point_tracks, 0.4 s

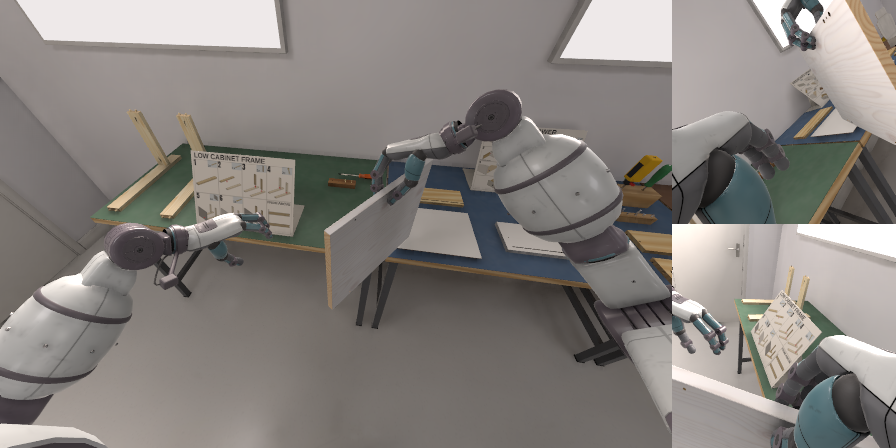R 125 -70 579, -27 82 51, -71 -53 47, 12, tips 21 45 153, 34 78 154, 9 77 154. L -231 61 659, 31 42 85, -67 74 -12, 85, tips 21 -5 153, 34 -111 155, 9 -111 154. Base. Head 2 46. Camera 1537, 0 -70 -72
0: (407.8, 145.3, 0.518)
1: (392.1, 197.3, 0.572)
2: (381.3, 191.0, 0.587)
3: (0.021, 0.045, 0.153)
4: (0.034, 0.078, 0.154)
5: (0.009, 0.077, 0.154)
10: (219.1, 227.5, 0.557)
11: (237.0, 259.7, 0.652)
12: (264.1, 231.1, 0.665)
13: (0.021, -0.005, 0.153)
14: (0.034, -0.111, 0.155)
15: (0.009, -0.111, 0.154)
base: (0.000, 0.000, 0.000)
head: (0.036, 0.802)

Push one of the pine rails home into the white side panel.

0: (407.8, 143.8, 0.515)
1: (389.9, 195.0, 0.572)
2: (383.2, 191.0, 0.581)
3: (0.025, 0.071, 0.142)
4: (0.032, 0.065, 0.149)
5: (0.008, 0.063, 0.148)
10: (218.6, 227.7, 0.556)
11: (236.6, 260.0, 0.652)
12: (263.8, 231.2, 0.665)
14: (0.034, -0.110, 0.155)
base: (-0.006, 0.055, -0.032)
